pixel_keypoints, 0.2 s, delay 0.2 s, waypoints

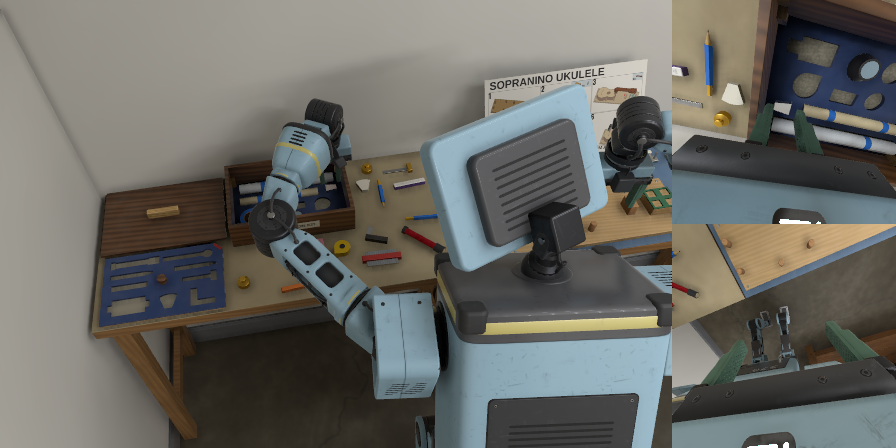R 528 -44 1176, 3 62 79, 100 -4 0, 110. L -15 -120 1510, 6 61 79, -99 16 -5, 30. Base. Camera 1183, -3 -62 -79

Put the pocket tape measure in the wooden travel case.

R782402500 L495406438484461441513454442 B500500500
